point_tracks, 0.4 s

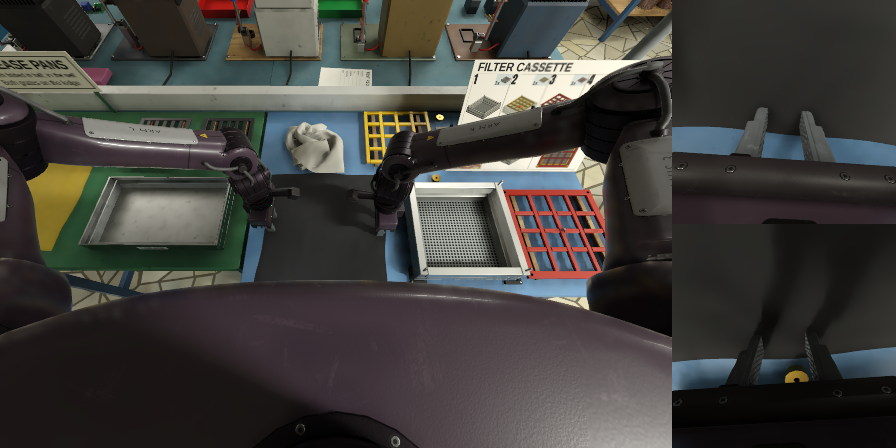R 124 0 724, 0 42 91, 2 -91 42, 43. L -185 -8 727, 0 42 91, -3 91 -42, 33. Base. Camera 670, 0 -42 -91
0: (385.8, 202.7, 0.615)
1: (378.8, 233.4, 0.710)
2: (377.7, 213.3, 0.737)
10: (259.4, 199.3, 0.619)
11: (269.6, 228.7, 0.716)
12: (272.1, 212.1, 0.739)
base: (0.000, 0.000, 0.000)

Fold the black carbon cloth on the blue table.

0: (385.7, 203.2, 0.618)
1: (378.5, 229.3, 0.719)
2: (378.0, 218.3, 0.734)
10: (260.0, 200.2, 0.623)
11: (270.5, 226.1, 0.725)
12: (272.0, 215.9, 0.739)
